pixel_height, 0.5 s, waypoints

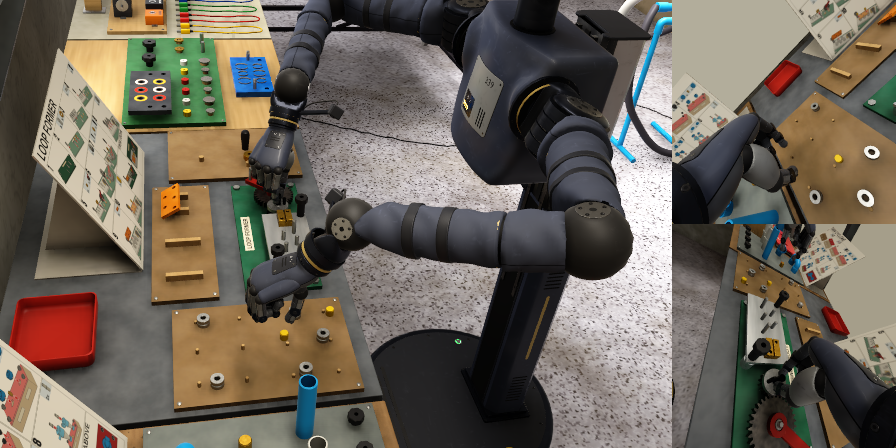R -54 832 1186, 1 100 -3, -32 -2 -95, 1, tips 15 36 124, 16 59 125, 7 45 63, -10 43 56, -22 42 51. L -36 779 785, 1 100 0, 100 -1 2, 19, tips 15 -23 124, 15 -71 126, 6 -44 74, -10 -41 66, -22 -39 60. Base. Camera 890, 5 60 80, 100 -8 0

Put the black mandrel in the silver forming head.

R277194058500500500508t500495500i500505500m500500500r500500500l500500500 L273314111500500500499t500500500i500500500m500500500r500500500l500500500 B500500500
